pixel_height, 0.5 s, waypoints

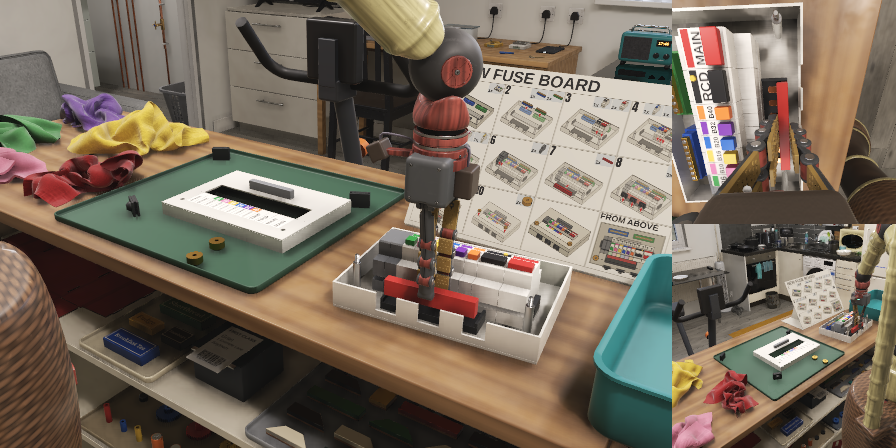R 121 418 732, 0 100 0, -48 0 -88, 13. Base. Camera 480, 0 42 91, 100 0 0

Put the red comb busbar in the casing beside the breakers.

R429288050500500499515 B500500500
